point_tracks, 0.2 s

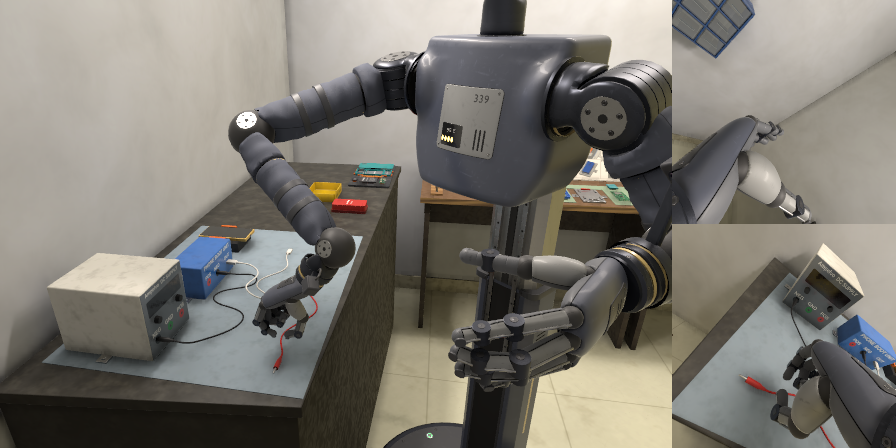R -106 223 912, 0 94 35, -98 -7 20, 6, tips 18 32 106, 18 62 108, 6 43 74, -10 40 66, -22 39 59. L 119 63 415, -96 -5 28, 27 -53 81, 96, tips 15 12 123, 21 -106 124, 4 -106 125, -13 -107 122, -28 -104 102. Base. Camera 603, -2 -92 -39
0: (277.7, 282.7, 0.870)
1: (286.7, 338.4, 0.909)
2: (274.2, 336.8, 0.914)
3: (0.018, 0.032, 0.106)
4: (0.018, 0.062, 0.108)
5: (0.006, 0.043, 0.074)
6: (-0.010, 0.040, 0.066)
7: (-0.022, 0.039, 0.059)
10: (622.3, 307.5, 0.380)
11: (471.1, 256.0, 0.461)
12: (466.5, 342.0, 0.368)
13: (0.015, 0.012, 0.123)
14: (0.021, -0.106, 0.124)
15: (0.004, -0.106, 0.125)
16: (-0.013, -0.107, 0.122)
17: (-0.028, -0.104, 0.102)
base: (0.000, 0.000, 0.000)

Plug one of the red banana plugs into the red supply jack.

0: (276.8, 291.0, 0.871)
1: (286.4, 346.3, 0.911)
2: (273.9, 344.8, 0.916)
3: (0.018, 0.032, 0.107)
4: (0.017, 0.062, 0.108)
10: (622.4, 307.5, 0.381)
11: (471.1, 255.9, 0.462)
12: (466.5, 342.0, 0.368)
